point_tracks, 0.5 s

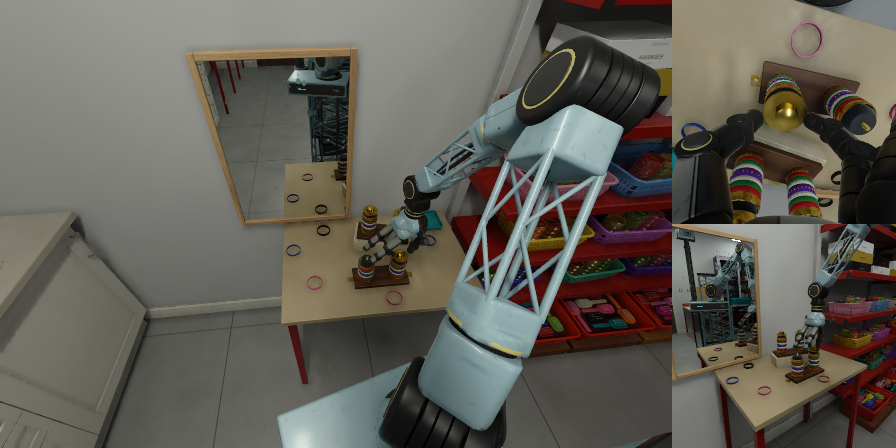R 234 93 1041, -5 72 70, -96 15 -23, 48, tips 0 -37 176, 30 124 157, 0 34 178, -30 124 157. Base. Camera 956, 0 -71 -71
0: (408.3, 225.2, 0.958)
1: (409.3, 247.5, 1.049)
2: (391.9, 250.8, 1.033)
3: (0.000, -0.037, 0.176)
4: (0.030, 0.124, 0.157)
5: (0.000, 0.034, 0.178)
6: (-0.030, 0.124, 0.157)
base: (0.000, 0.000, 0.000)

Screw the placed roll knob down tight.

0: (406.2, 224.2, 0.961)
1: (400.8, 242.6, 1.066)
2: (399.5, 256.2, 1.016)
4: (0.030, 0.124, 0.158)
6: (-0.030, 0.124, 0.158)
